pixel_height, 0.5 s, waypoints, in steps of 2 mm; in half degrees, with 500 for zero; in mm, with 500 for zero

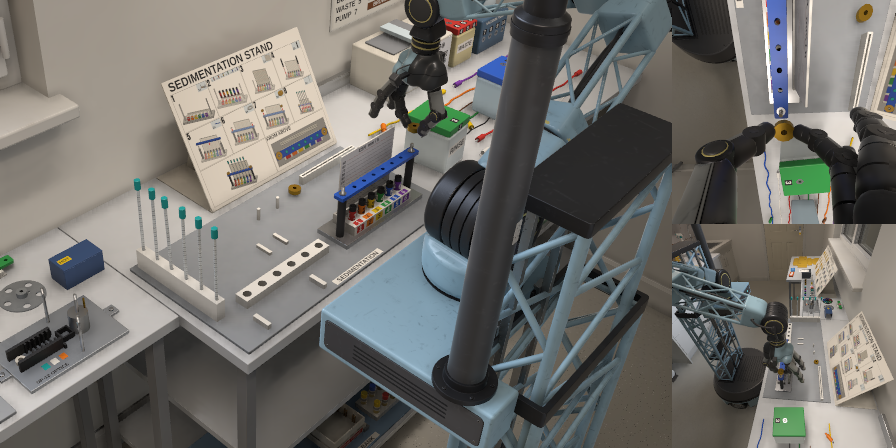R 231 976 1665, 0 100 0, -70 0 71, 22, tips 0 -24 176, 30 95 177, 0 22 178, -30 95 176. Camera 1952, 4 60 80, 100 -6 0

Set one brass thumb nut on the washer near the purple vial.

R413126484500500500485t500511497i500501499m500484494r500500500
